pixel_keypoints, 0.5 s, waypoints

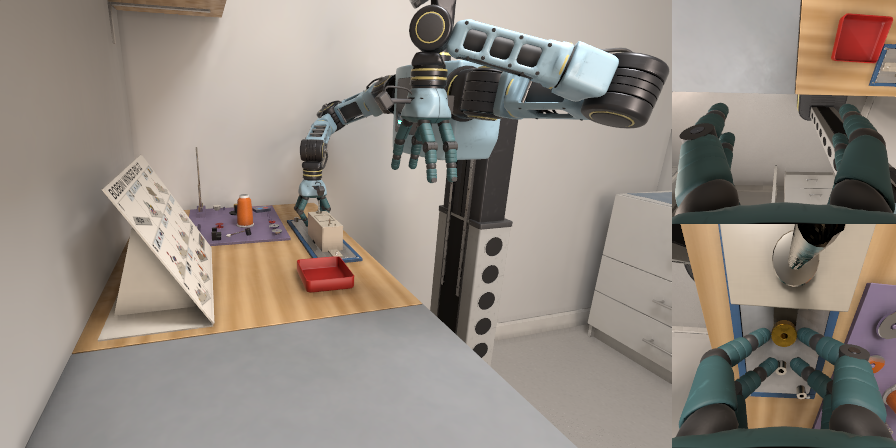R -76 -11 1316, -2 96 29, -93 9 -36, 27, tips 18 -21 130, 19 21 131, -19 15 129, -19 -15 129. L 151 -98 728, -2 96 29, -31 -28 91, 112, tips 19 66 131, 19 -66 131, -19 -66 131, -19 66 131. Base. Camera 406, 2 -96 -29

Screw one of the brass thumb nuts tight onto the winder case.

R477438501480493496472493505t500507498i500490497m500494499r500506499 L589309500 B500500500
